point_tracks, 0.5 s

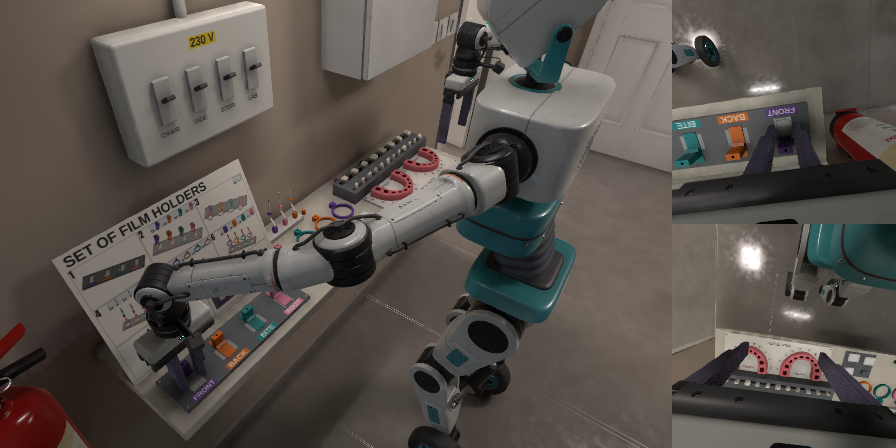R 338 -274 1256, -2 78 63, -59 50 -63, 128. L -283 300 850, -1 78 63, -60 50 -63, 30. Base. Camera 795, 2 -78 -63
0: (459.9, 88.4, 1.180)
1: (462.1, 119.8, 1.302)
2: (440.5, 138.3, 1.209)
10: (177.5, 338.9, 0.774)
11: (180.3, 385.5, 0.834)
12: (201.0, 366.9, 0.866)
base: (0.000, 0.000, 0.000)

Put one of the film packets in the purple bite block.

0: (459.9, 88.4, 1.180)
1: (462.1, 119.7, 1.302)
2: (440.5, 138.2, 1.209)
10: (177.8, 337.4, 0.772)
11: (178.2, 386.1, 0.829)
12: (203.1, 363.8, 0.867)
